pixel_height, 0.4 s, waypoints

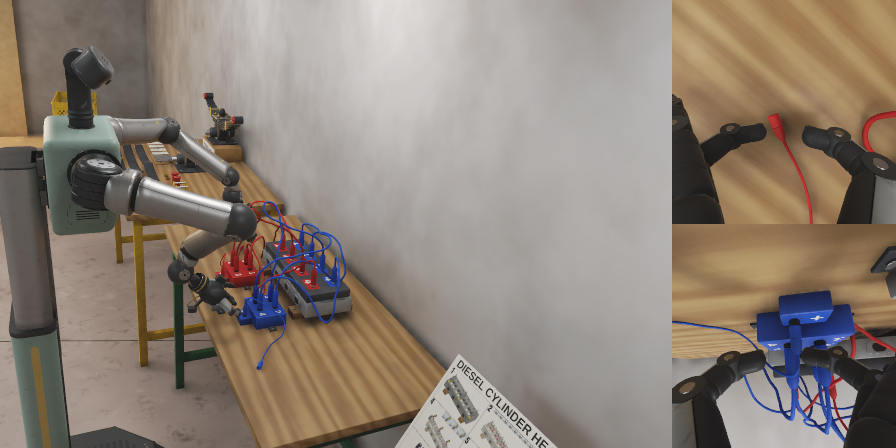R -227 959 1561, 68 66 31, -40 -2 92, 31, tips 0 -26 129, 23 102 129, 0 23 131, -23 102 129. L -291 982 2136, 17 93 33, 87 2 -50, 31, tips 0 25 129, 23 -98 133, 0 -23 131, -23 -99 132. Base. Camera 1026, 3 38 92, 100 -9 0

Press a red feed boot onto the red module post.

R234306093486484515486t500508497i500498502m500488495r500498502 L243239045500500500501t500501500i500495495m500500500r500497497 B500500500
